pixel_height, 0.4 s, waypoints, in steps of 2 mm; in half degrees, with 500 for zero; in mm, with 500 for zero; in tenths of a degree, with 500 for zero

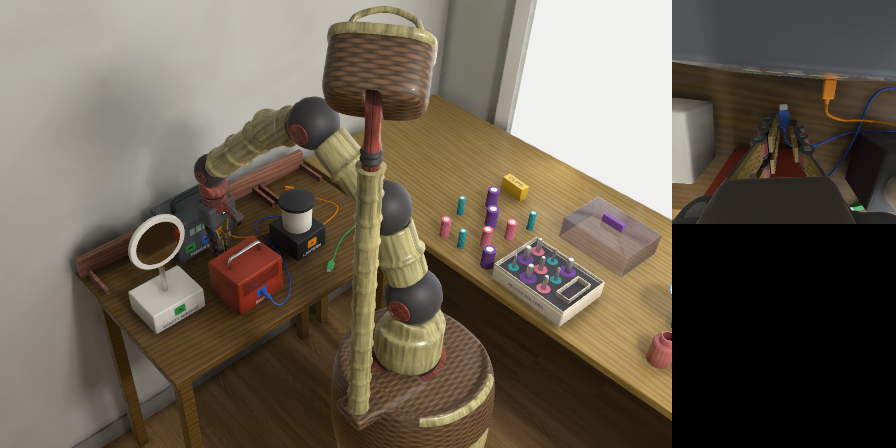R -286 1391 1502, 2 100 2, 62 -3 78, 16. Base. Camera 2221, 1 65 76, 100 -2 0

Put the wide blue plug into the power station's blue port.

R217243418503513497492 B500500500
